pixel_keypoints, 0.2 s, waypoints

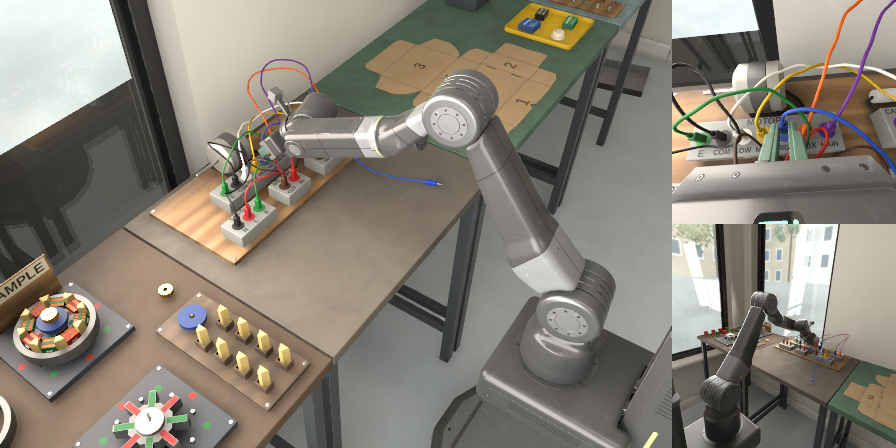R -162 -175 1503, -54 21 81, 60 -58 55, 11. Base. Camera 1839, -3 -71 -71

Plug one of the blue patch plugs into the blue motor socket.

R455362499428390501434383497 B500500500
